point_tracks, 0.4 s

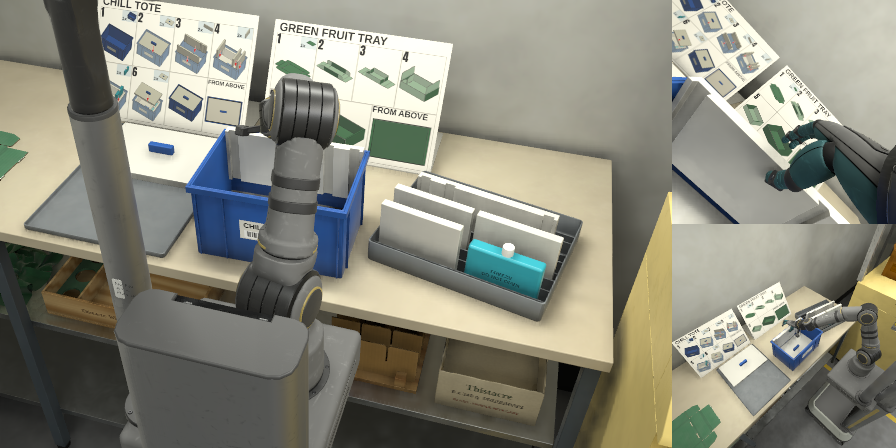R -88 -168 1537, 1 56 83, 23 -81 54, 48, tips 13 25 105, 20 84 105, 5 86 103. Base. Camera 1885, 2 -77 -63
0: (288.2, 99.1, 1.437)
1: (287.4, 153.0, 1.518)
2: (296.2, 127.9, 1.555)
3: (0.013, 0.025, 0.105)
4: (0.020, 0.084, 0.105)
5: (0.005, 0.086, 0.103)
base: (0.000, 0.000, 0.000)

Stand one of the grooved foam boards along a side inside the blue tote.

0: (288.4, 109.8, 1.453)
1: (287.7, 162.5, 1.534)
2: (296.2, 137.7, 1.571)
3: (0.012, 0.026, 0.105)
4: (0.020, 0.086, 0.105)
